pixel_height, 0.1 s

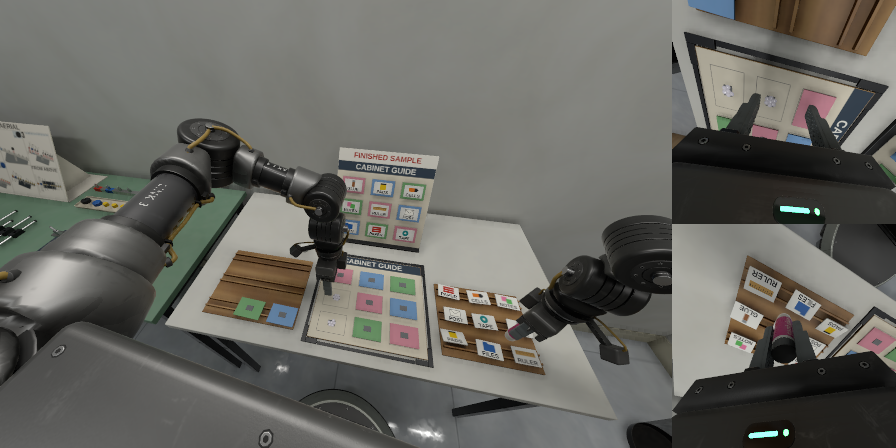R 416 534 174, 0 100 0, -87 0 -48, 25. L -15 589 327, 2 99 -11, 19 11 98, 63. Base. Head 16 47. Camera 638, 0 73 68, 100 0 0

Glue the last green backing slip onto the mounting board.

R520329105500500500475 L310284052502501501500 B500500500
